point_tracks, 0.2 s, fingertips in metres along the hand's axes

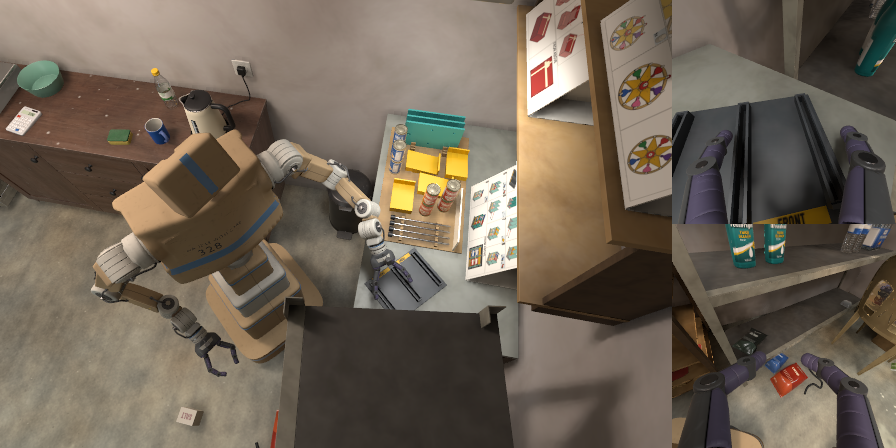R -383 512 1448, 62 76 20, -67 65 -37, 40, tips 0 -29 146, 0 28 147. L 210 231 1477, 38 90 20, -89 41 -19, 126, tips 0 74 146, 0 -70 148. Base. Camera 2306, -1 -44 -90
0: (205.4, 342.4, 1.423)
1: (234.7, 359.3, 1.458)
2: (222.0, 372.2, 1.437)
3 thumb: (0.000, -0.029, 0.146)
4 index: (0.000, 0.028, 0.147)
10: (380.8, 256.9, 1.454)
11: (375.1, 294.9, 1.464)
12: (409.5, 277.2, 1.491)
13 thumb: (0.000, 0.074, 0.146)
14 index: (0.000, -0.070, 0.148)
base: (0.000, 0.000, 0.000)

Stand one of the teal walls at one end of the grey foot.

0: (205.5, 342.4, 1.423)
1: (234.8, 359.3, 1.459)
2: (222.0, 372.2, 1.436)
3 thumb: (0.000, -0.028, 0.146)
4 index: (0.000, 0.028, 0.146)
10: (380.9, 256.8, 1.454)
11: (375.2, 294.8, 1.463)
12: (409.6, 277.2, 1.491)
14 index: (0.000, -0.073, 0.147)
